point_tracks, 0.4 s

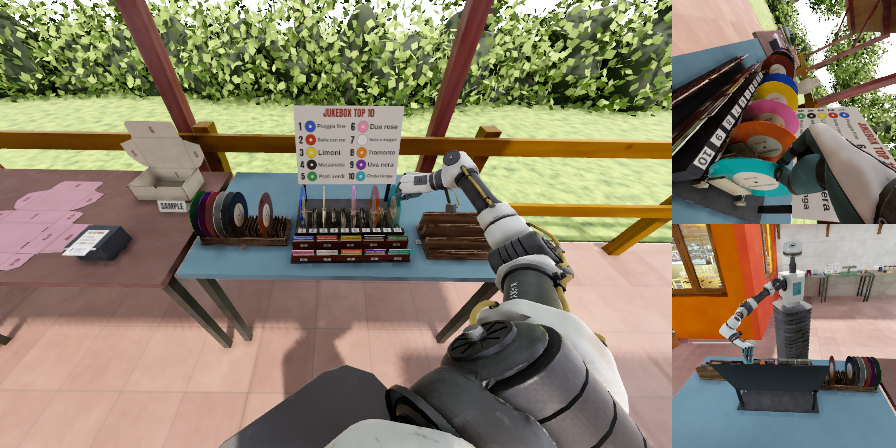R 234 -96 818, -15 27 95, -98 -20 -10, 0, tips 15 40 124, 17 54 126, 7 45 62, -10 43 56, -22 42 51. Base. Head -32 43. Camera 680, 1 -71 -70
0: (415.2, 182.2, 0.704)
1: (401.7, 197.4, 0.819)
2: (396.5, 196.2, 0.817)
3: (0.015, 0.040, 0.124)
4: (0.017, 0.054, 0.126)
5: (0.007, 0.045, 0.062)
6: (-0.010, 0.043, 0.056)
7: (-0.022, 0.042, 0.051)
base: (0.000, 0.000, 0.000)
head: (-0.550, 0.751)

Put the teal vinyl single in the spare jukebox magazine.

0: (415.2, 182.3, 0.705)
1: (402.5, 197.7, 0.820)
2: (395.7, 196.2, 0.818)
3: (0.015, 0.033, 0.124)
4: (0.015, 0.062, 0.126)
5: (0.007, 0.044, 0.068)
6: (-0.010, 0.041, 0.060)
7: (-0.021, 0.040, 0.055)
